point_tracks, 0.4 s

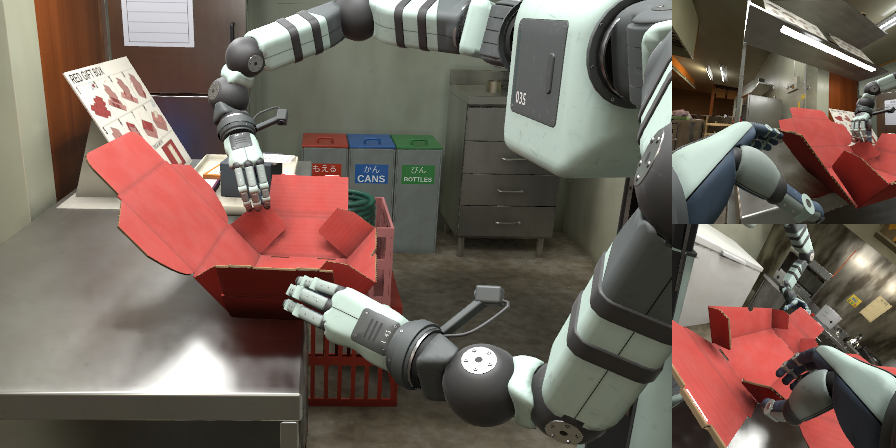R -121 -37 1086, 21 96 20, 16 17 -97, 31, tips 13 17 104, 18 61 105, 3 61 105, -11 62 102. L 5 92 730, -26 5 96, 85 48 21, 81, tips 13 11 102, 18 -91 103, 4 -92 104, -11 -93 101. Base. Camera 1244, 2 -95 -31
0: (244.0, 127.7, 1.062)
1: (260.4, 198.1, 1.111)
2: (262.0, 202.3, 1.061)
3: (0.013, 0.017, 0.104)
4: (0.018, 0.061, 0.105)
5: (0.003, 0.061, 0.105)
6: (-0.011, 0.062, 0.102)
10: (374.8, 315.8, 0.615)
11: (378.1, 327.2, 0.741)
12: (300.1, 285.9, 0.720)
13: (0.013, 0.011, 0.102)
14: (0.018, -0.091, 0.103)
15: (0.004, -0.092, 0.104)
16: (-0.011, -0.093, 0.101)
base: (0.000, 0.000, 0.000)

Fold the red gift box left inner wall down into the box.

0: (248.1, 142.7, 1.065)
1: (264.3, 212.7, 1.109)
2: (265.5, 216.6, 1.070)
3: (0.013, 0.023, 0.104)
4: (0.018, 0.055, 0.105)
5: (0.003, 0.055, 0.105)
6: (-0.011, 0.054, 0.102)
10: (364.6, 315.1, 0.620)
11: (379.6, 329.0, 0.744)
12: (301.0, 286.8, 0.731)
13: (0.013, 0.010, 0.102)
14: (0.018, -0.090, 0.103)
